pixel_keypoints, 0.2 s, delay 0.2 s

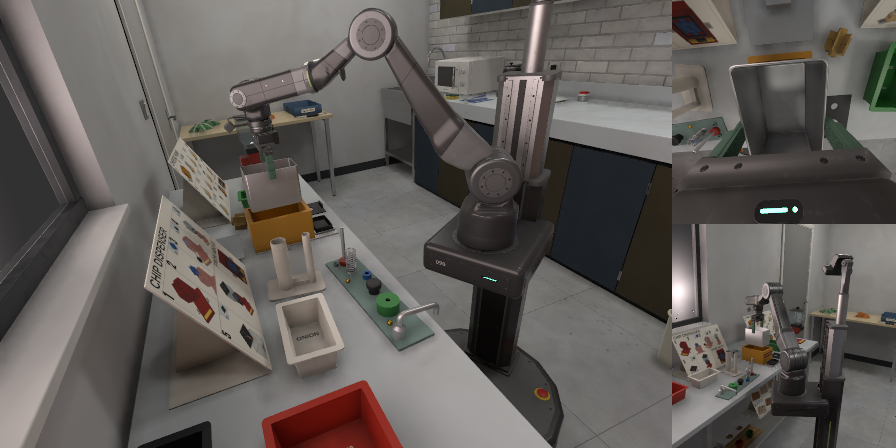R -206 -165 1079, 9 89 45, -35 -40 85, 100. Base. Camera 564, -9 -89 -45

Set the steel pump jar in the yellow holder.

R426365503436431508430416500 B500500500
